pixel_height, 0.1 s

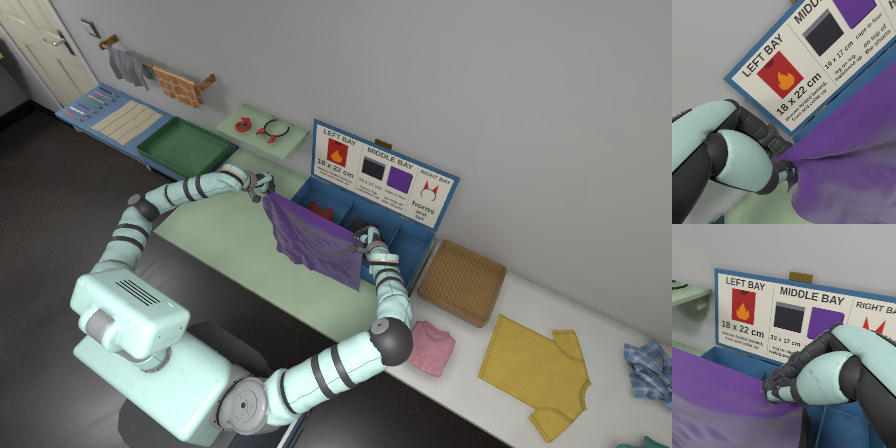R 72 982 611, -56 73 38, 47 -10 88, 0, tips 12 38 105, 19 41 105, 3 37 105. L -219 981 784, 11 99 3, -52 8 -85, 0, tips 8 -41 102, 18 -42 104, 2 -45 105. Base. Camera 1385, 0 83 56, 100 -1 0

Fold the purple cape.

R356239383498504499500t505533481i496478487m501490494 L270195384500499500500t508477487i498517491m502509495 B500500500
